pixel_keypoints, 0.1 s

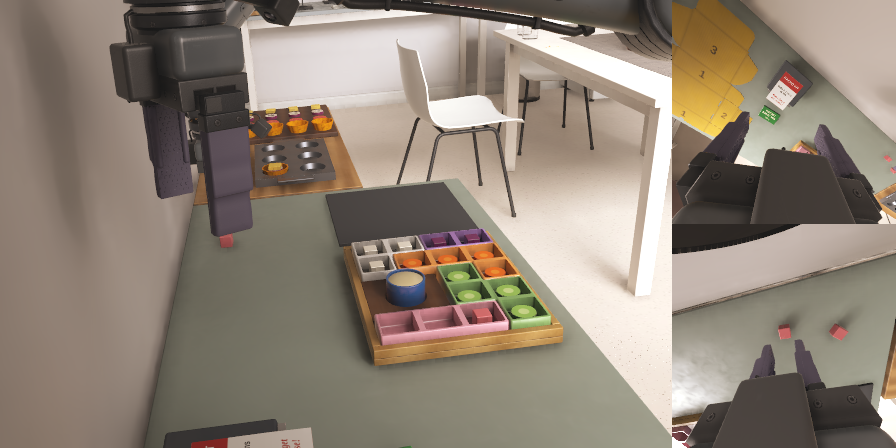R -199 -37 1167, 7 91 41, -5 -41 91, 31. L -101 -21 499, 4 93 36, -56 -28 78, 94. Base. Camera 517, -7 -91 -41

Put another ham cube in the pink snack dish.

R377378505386484505388468505 L346209499 B500500500
